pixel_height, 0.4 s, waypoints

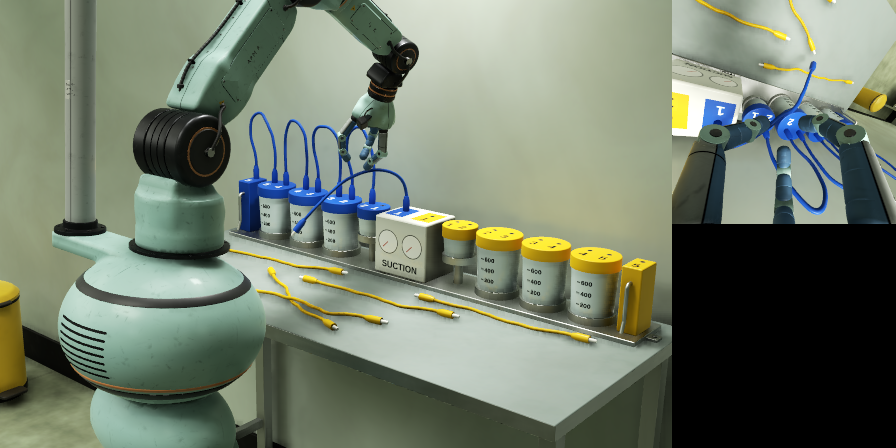R 54 412 2011, -27 93 24, -61 -36 71, 39, tips 0 -27 147, 24 13 146, -24 13 147. Base. Camera 676, 0 27 96, 100 0 0

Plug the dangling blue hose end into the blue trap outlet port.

R318162254479506483501t500500500i500500500m500500500 B499500500
